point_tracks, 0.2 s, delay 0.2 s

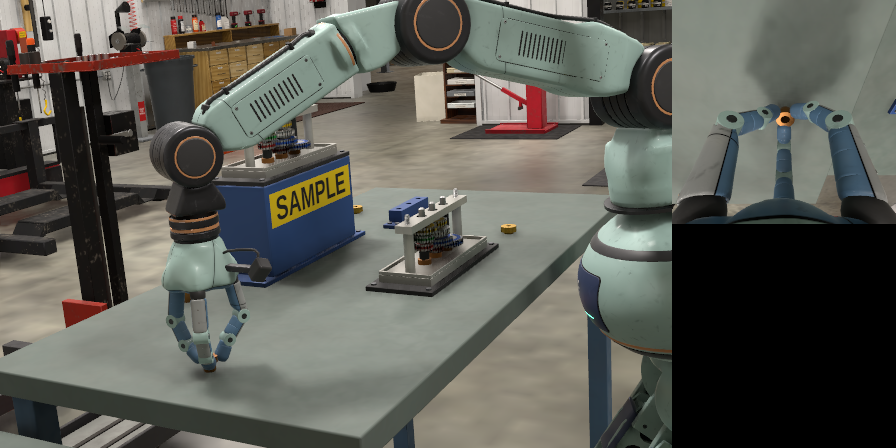R -156 161 1169, 8 97 23, -86 19 -48, 16, tips 0 -14 146, 14 8 146, -15 9 146. Base. Camera 438, -8 -97 -23
0: (198.0, 259.7, 1.142)
1: (222.5, 349.1, 1.178)
2: (195.8, 356.4, 1.160)
3: (0.000, -0.014, 0.146)
4: (0.014, 0.008, 0.146)
5: (-0.015, 0.009, 0.146)
base: (0.000, 0.000, 0.000)

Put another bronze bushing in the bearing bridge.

0: (209.6, 230.7, 1.152)
1: (228.2, 321.5, 1.185)
2: (212.8, 325.5, 1.175)
3: (0.000, -0.002, 0.140)
4: (0.000, 0.000, 0.138)
5: (0.000, 0.000, 0.138)
